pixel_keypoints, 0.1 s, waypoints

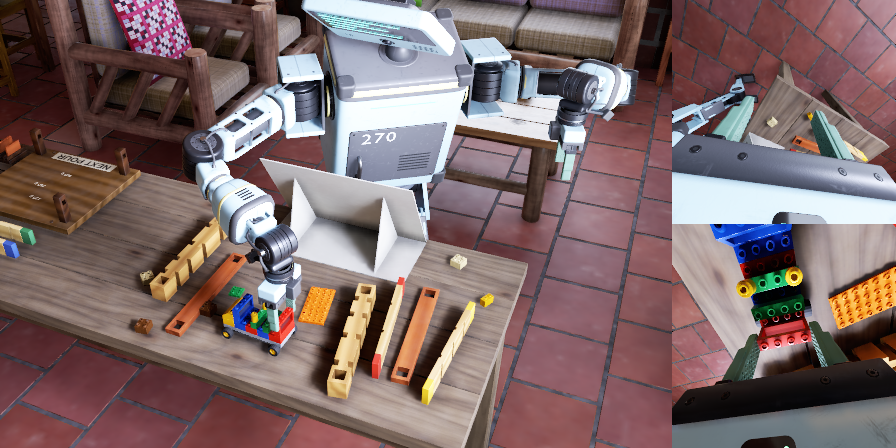R -123 211 1690, 2 80 59, 46 -53 71, 63. L 546 -140 1773, 1 82 57, -8 57 -81, 75. Base. Camera 1244, -2 -81 -58

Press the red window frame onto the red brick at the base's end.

R443582505438655508454625503 L732346499727428500721397500 B500500500
